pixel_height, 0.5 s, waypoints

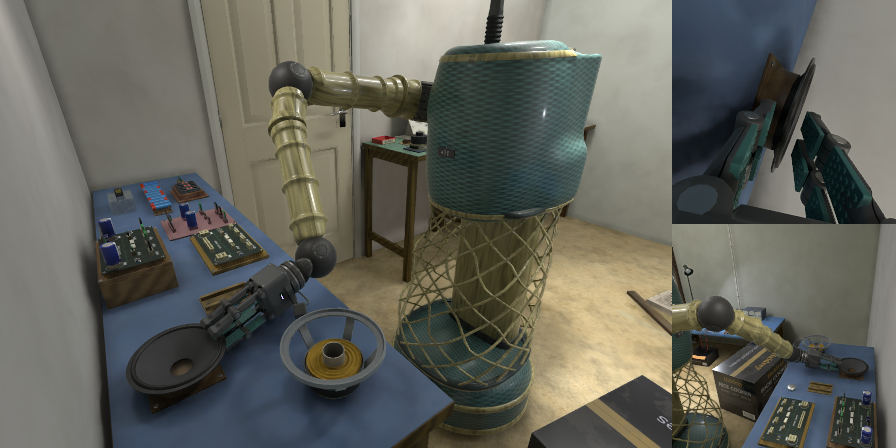R -218 421 485, -71 24 -67, -17 -97 -17, 29. Camera 463, -2 42 91, 100 4 0

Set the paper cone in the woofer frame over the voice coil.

R216333040500500500500
